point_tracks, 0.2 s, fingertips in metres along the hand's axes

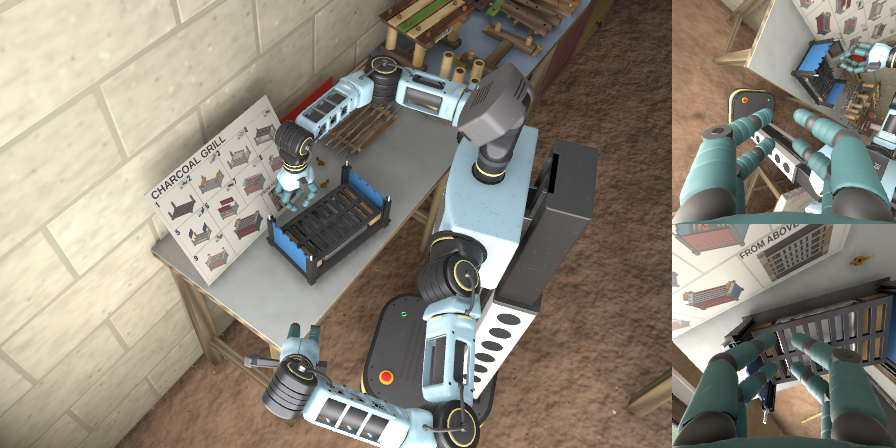R -99 -62 1492, -3 57 82, 88 -37 29, 14, tips 19 -15 131, 19 15 131, -19 15 131, -19 -15 131. L -59 231 1119, 5 -10 99, 11 -99 -10, 20, tips 19 18 131, 19 -18 131, -19 -18 131, -19 18 131. Base. Camera 2157, 3 -56 -83
0: (294.5, 167.6, 1.393)
1: (289.5, 200.7, 1.487)
2: (301.8, 195.8, 1.497)
3 thumb: (0.019, -0.015, 0.131)
4 index: (0.019, 0.015, 0.131)
5 middle: (-0.019, 0.015, 0.131)
6 ring: (-0.019, -0.015, 0.131)
10: (296.5, 366.4, 1.000)
11: (304.9, 334.9, 1.117)
12: (302.7, 355.2, 1.121)
13 thumb: (0.019, 0.018, 0.131)
14 index: (0.019, -0.018, 0.131)
15 middle: (-0.019, -0.018, 0.131)
16 ring: (-0.019, 0.018, 0.131)
base: (0.000, 0.000, 0.000)

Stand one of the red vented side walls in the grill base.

0: (299.9, 144.2, 1.435)
1: (294.6, 176.8, 1.531)
2: (307.5, 174.2, 1.537)
5 middle: (-0.019, 0.015, 0.132)
10: (296.5, 366.5, 1.000)
11: (305.0, 334.9, 1.117)
12: (302.7, 355.4, 1.121)
